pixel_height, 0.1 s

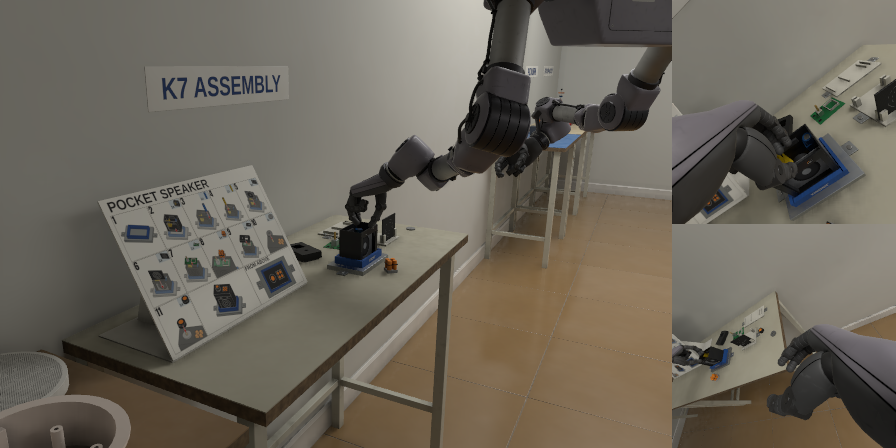R 520 297 1672, -43 41 -80, -66 46 59, 43, tips 15 18 124, 23 76 126, 5 76 125, -11 40 66, -27 37 59. L 74 376 1355, -11 99 8, 84 13 -52, 22, tips 15 -29 124, 22 -67 125, 5 -64 125, -11 -40 62, -27 -39 55. Base. Camera 491, 0 27 96, 100 0 0

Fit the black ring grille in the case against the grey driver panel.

R508167193500500500501t500500500i500500500m500500500r500500500l500500500 L364220115500500500499t500500500i500503500m500499500r500500504l500501504 B500500500
